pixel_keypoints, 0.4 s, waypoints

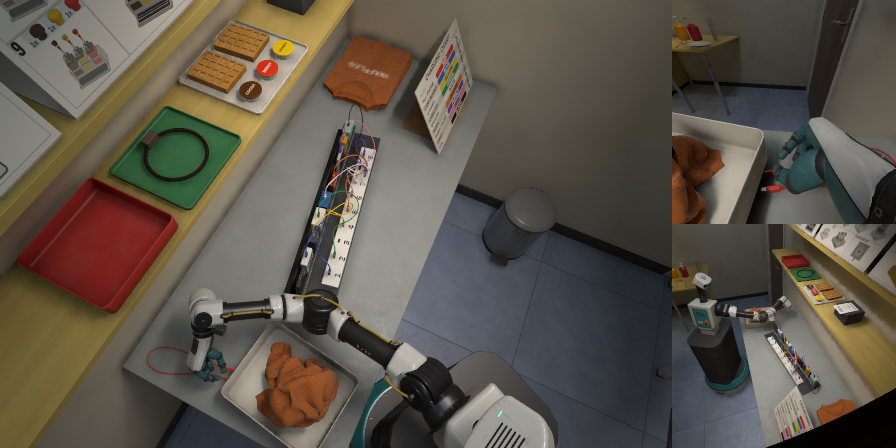R -333 427 1226, 42 69 59, -63 69 -36, 2, tips 16 34 123, 16 58 124, 6 43 73, -10 40 65, -22 39 59. Base. Camera 1352, 2 -45 -89

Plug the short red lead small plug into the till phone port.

R362699532393723531385736528t499495501i499506501m500500501r500500501l500500501 B500500500
